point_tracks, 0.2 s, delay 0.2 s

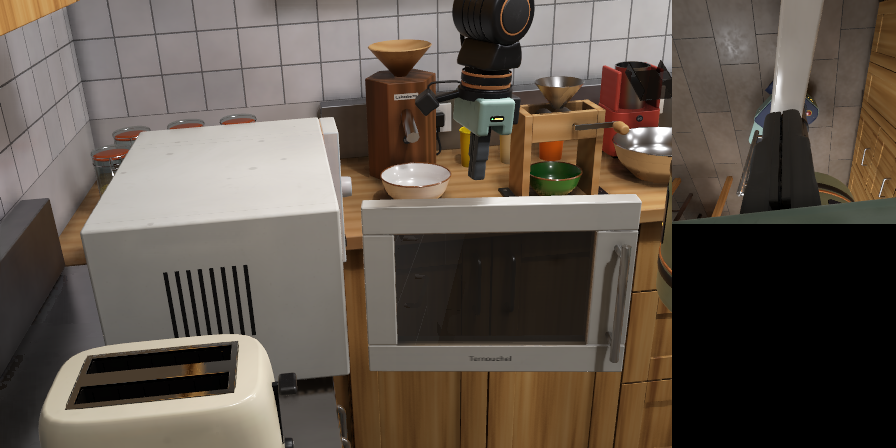R 189 -51 974, -2 92 39, -22 -38 90, 0. Camera 1567, -6 -91 -40
0: (482.9, 98.6, 0.927)
1: (477.0, 188.3, 0.965)
2: (471.2, 183.3, 0.983)

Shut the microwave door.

0: (486.4, 144.2, 0.906)
1: (480.6, 234.3, 0.943)
2: (474.1, 228.5, 0.961)
